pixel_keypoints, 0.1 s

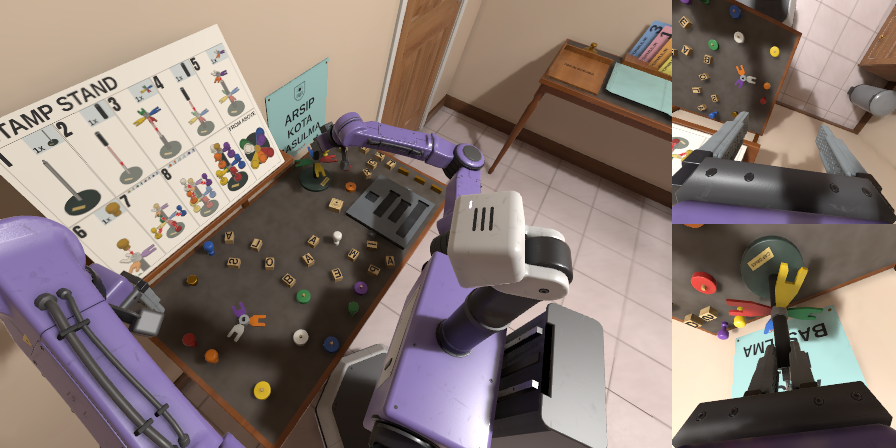R -59 -258 1094, -48 -1 88, -77 48 -42, 20. L -285 156 450, -7 58 81, -41 72 -55, 94. Base. Camera 1673, 8 -58 -81

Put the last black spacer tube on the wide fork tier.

R499369500489376505473387495 B500500500
